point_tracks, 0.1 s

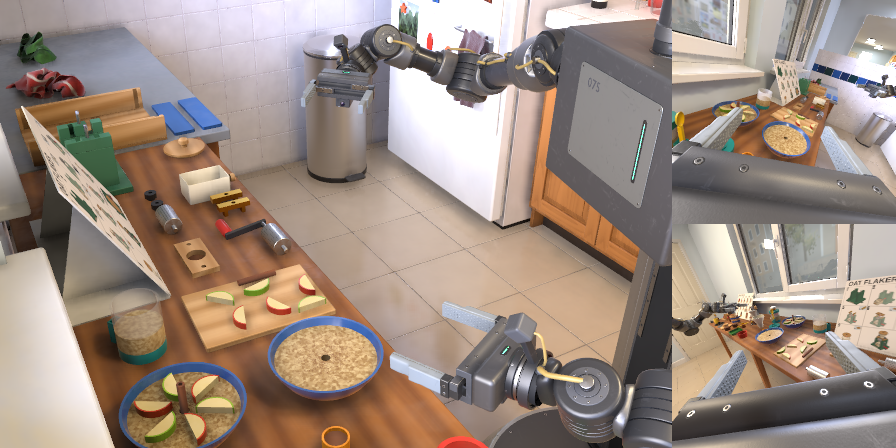R -6 -247 1505, -26 56 -79, -97 -15 21, 110. L 114 140 916, -78 -25 57, 62 -44 65, 110. Camera 816, -1 -86 -51
0: (346.6, 79.3, 1.600)
1: (362.9, 106.6, 1.491)
2: (301.8, 99.2, 1.519)
10: (514.8, 370.0, 0.847)
11: (452.7, 308.2, 0.958)
12: (397.0, 364.6, 0.873)

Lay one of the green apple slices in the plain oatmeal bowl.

0: (346.5, 84.2, 1.605)
1: (362.8, 111.7, 1.497)
2: (302.0, 104.3, 1.525)
10: (513.6, 377.2, 0.853)
11: (452.1, 314.9, 0.964)
12: (396.6, 371.6, 0.879)
